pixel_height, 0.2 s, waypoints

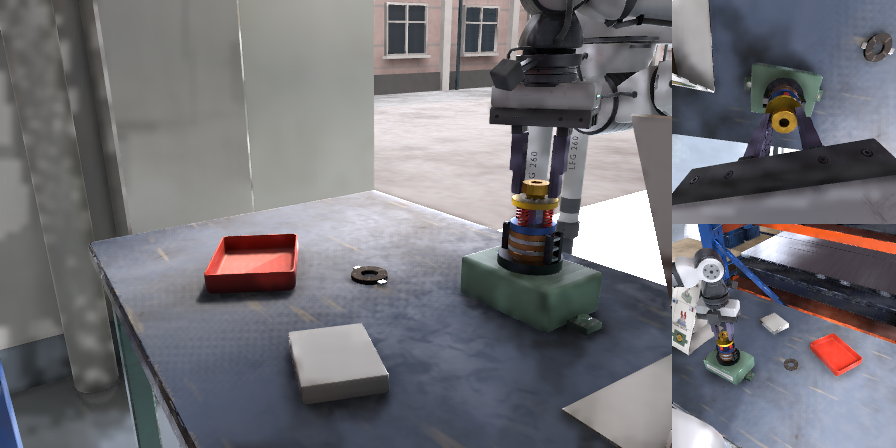R 240 154 616, 0 100 0, -81 0 58, 32. Base. Camera 311, -1 30 95, 100 3 0

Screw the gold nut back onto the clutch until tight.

R535184157501557499510 B500500500
